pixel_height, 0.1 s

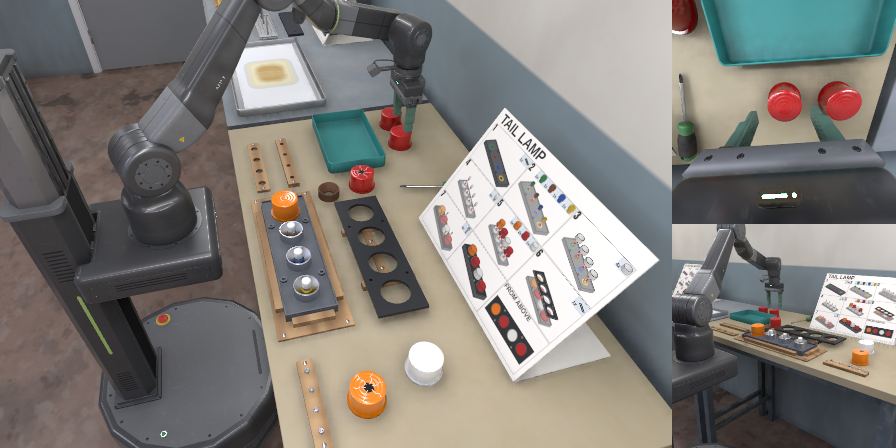R 175 680 1120, 0 100 0, -24 0 97, 76. Base. Camera 760, 0 69 73, 100 0 0

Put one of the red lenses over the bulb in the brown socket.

R402119078 B500500500
